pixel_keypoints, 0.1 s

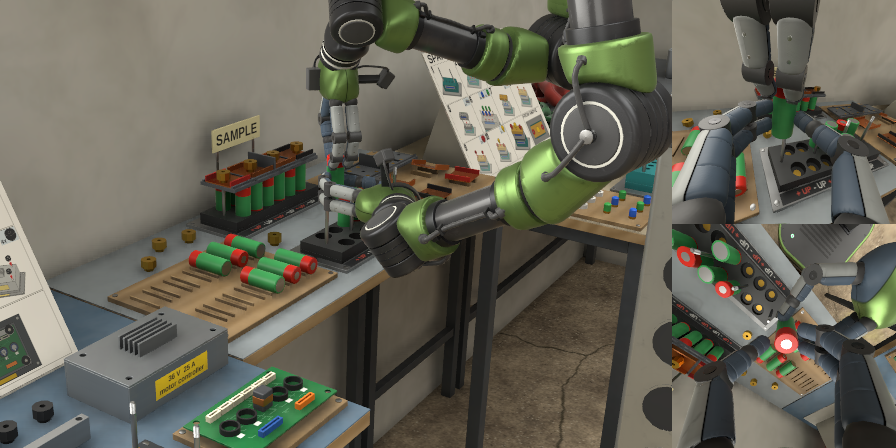R -1 -104 1445, -2 93 36, 31 35 -88, 30, tips 0 -24 145, 12 23 146, -12 23 147. L 5 -61 1451, -59 -30 75, 81 -20 55, 20, tips 0 18 145, 12 -19 146, -12 -19 146. Base. Camera 1463, 2 -93 -37

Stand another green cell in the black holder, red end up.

R500277500493389499503402502t500503500i500496500m500496500 L552472500509435497496439503t500489495i500509496m500509496 B500500500
